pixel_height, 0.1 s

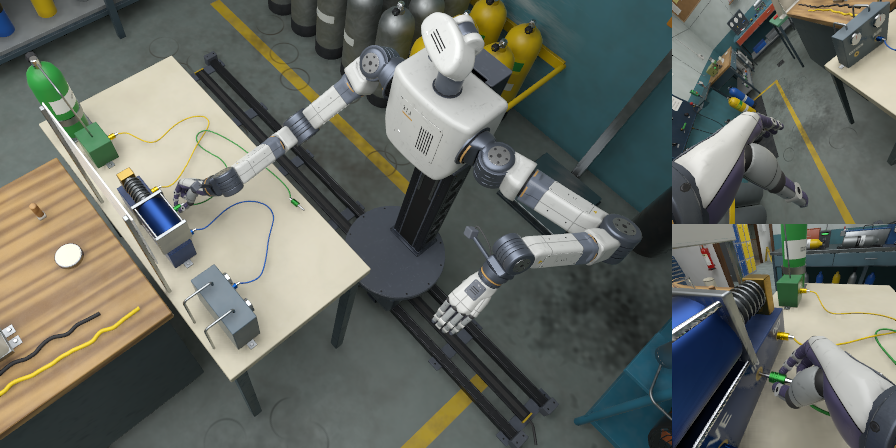R -404 1513 844, -48 77 -42, -65 1 76, 4, tips 16 34 124, 15 61 125, 7 45 62, -10 43 55, -22 42 51. L 370 1249 437, 0 100 0, 76 0 65, 96, tips 15 12 123, 21 -106 124, 4 -106 125, -13 -107 122, -28 -104 102. Base. Camera 1567, 6 88 47, 100 -6 0

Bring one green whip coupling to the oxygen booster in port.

R177206054500500500496t502519493i504481493m500500501r500500500l500500500 L453306318 B500500500
